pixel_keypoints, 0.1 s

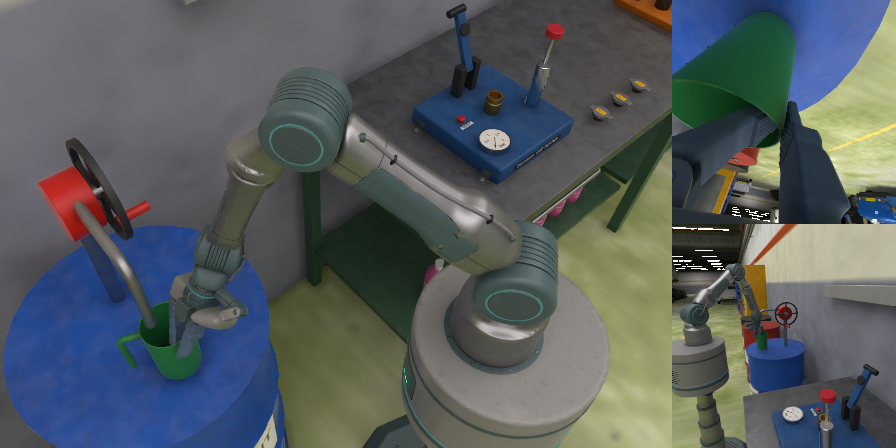R -298 243 1223, -37 80 46, 72 57 -41, 5. Camera 1242, 1 -63 -78

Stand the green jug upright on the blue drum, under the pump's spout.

R357628498337691497343701498
